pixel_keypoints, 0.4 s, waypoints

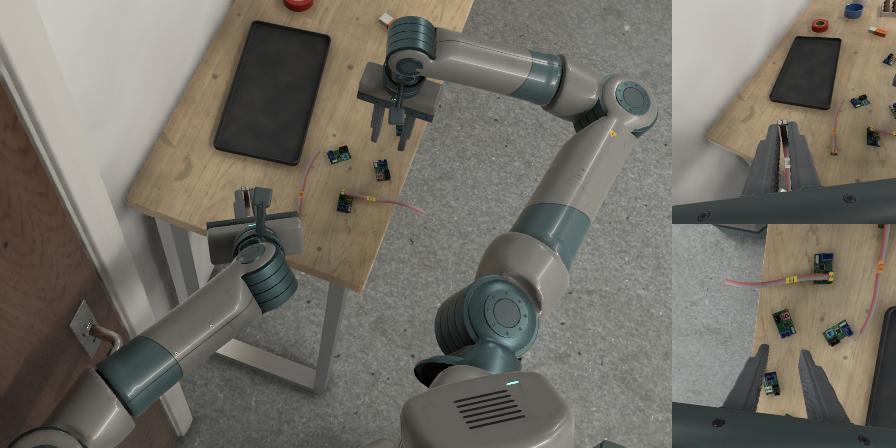R 94 -151 1470, -6 43 90, -94 -32 9, 38. L -138 -39 1291, -18 -41 89, 98 -13 14, 11. Camera 1313, 7 -44 -89

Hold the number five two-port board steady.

R557343505564397508532402500 L417510500416460499405462500
